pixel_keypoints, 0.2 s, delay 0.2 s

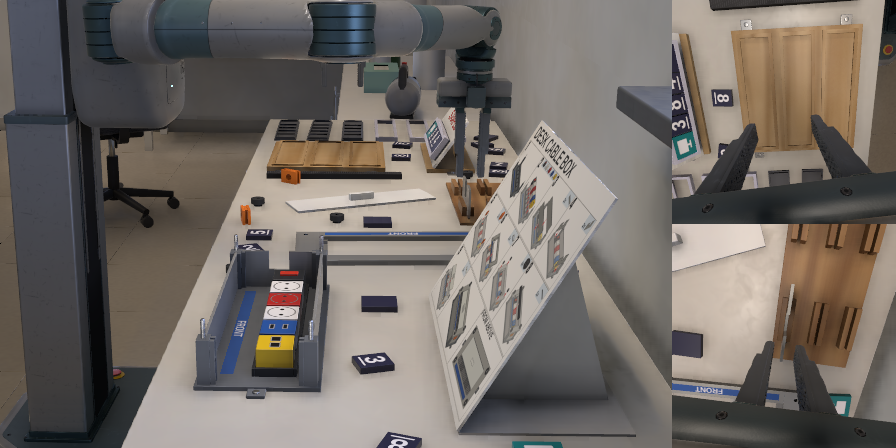R 245 -99 1907, -1 96 28, 100 1 -1, 26. L 15 -325 2376, -1 96 28, -100 2 -7, 70. Base. Camera 533, 0 -96 -28

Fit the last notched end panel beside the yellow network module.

R635329501 L506207500486286500525286500 B500500500
